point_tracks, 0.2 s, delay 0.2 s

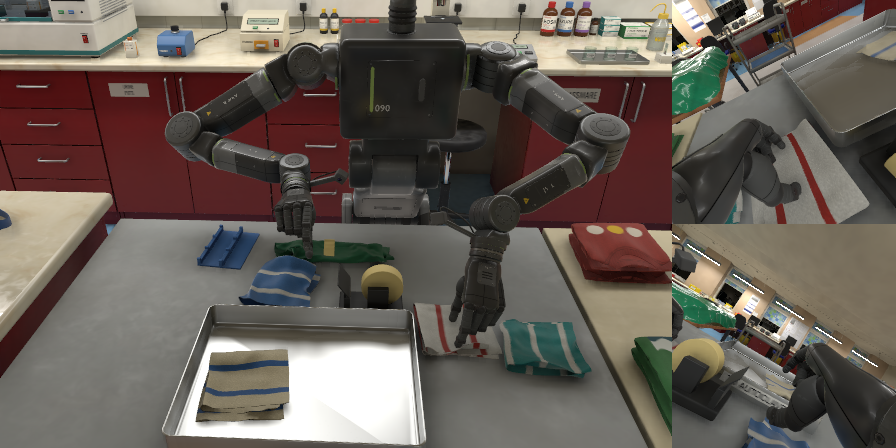R -56 47 1120, 12 96 -25, -3 -25 -97, 37, tips 15 11 124, 15 82 126, 6 44 74, -10 40 66, -21 39 59. L 223 193 1054, -26 83 50, 3 -51 86, 36, tips 15 -12 124, 15 -82 125, 6 -44 74, -10 -40 66, -22 -39 59. Base. Camera 1520, 0 -86 -51
0: (300.4, 189.2, 1.150)
1: (307.8, 249.8, 1.147)
2: (305.6, 243.8, 1.092)
3: (0.015, 0.011, 0.124)
4: (0.015, 0.082, 0.126)
5: (0.006, 0.044, 0.074)
6: (-0.010, 0.040, 0.066)
7: (-0.021, 0.039, 0.059)
10: (480.4, 276.6, 0.995)
11: (453.3, 317.5, 1.079)
12: (457.9, 337.6, 1.030)
13: (0.015, -0.012, 0.124)
14: (0.015, -0.082, 0.125)
15: (0.006, -0.044, 0.074)
16: (-0.010, -0.040, 0.066)
17: (-0.022, -0.039, 0.059)
base: (0.000, 0.000, 0.000)

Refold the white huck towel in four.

0: (300.4, 189.2, 1.150)
1: (307.8, 249.9, 1.147)
2: (305.6, 243.8, 1.092)
3: (0.015, 0.012, 0.124)
5: (0.006, 0.043, 0.074)
6: (-0.010, 0.040, 0.065)
7: (-0.021, 0.038, 0.058)
10: (479.5, 276.5, 1.000)
11: (452.6, 317.2, 1.084)
12: (457.1, 337.3, 1.035)
13: (0.015, -0.011, 0.124)
15: (0.007, -0.044, 0.074)
17: (-0.021, -0.039, 0.060)
